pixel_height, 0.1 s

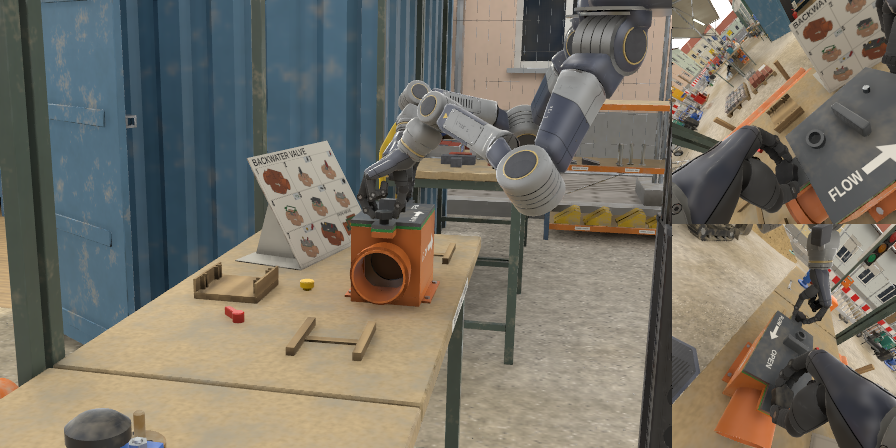R 168 339 1920, 1 100 0, -33 0 -94, 26, tips 15 26 124, 24 64 125, 6 70 126, -10 40 63, -21 39 56. L 101 340 1677, 0 100 0, 94 0 -33, 27, tips 17 -25 124, 24 -66 125, 6 -68 125, -10 -40 60, -21 -40 55. Base. Camera 544, 0 21 98, 100 0 0

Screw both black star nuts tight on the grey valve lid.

R405189205500540501485t503532488i497483494m499478491r500500497l500500498 L383211204500541500485t501466487i498517494m499518493r500499497l500500498 B500500500
